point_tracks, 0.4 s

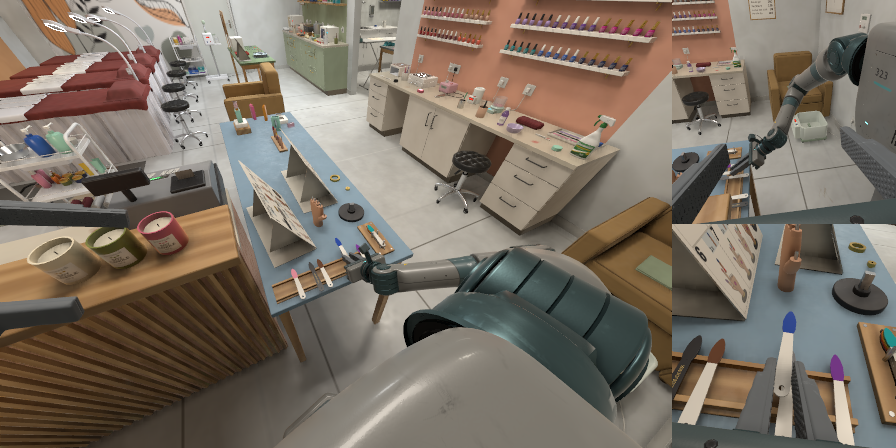R 47 127 859, -35 -10 93, 90 -31 30, 18. L -269 35 249, 89 3 45, 34 61 -72, 128. Base. Camera 780, 0 -69 -72
0: (361.5, 264.6, 0.748)
1: (342.8, 257.8, 0.854)
2: (351.6, 254.3, 0.865)
10: (-97.4, 258.2, 0.195)
11: (56.2, 313.9, 0.196)
12: (116.7, 215.5, 0.302)
base: (0.000, 0.000, 0.000)

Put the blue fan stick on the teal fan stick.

0: (386.5, 247.2, 0.789)
1: (366.5, 242.6, 0.897)
2: (373.4, 240.0, 0.906)
10: (-97.2, 258.1, 0.195)
11: (56.4, 313.9, 0.196)
12: (116.8, 215.4, 0.302)
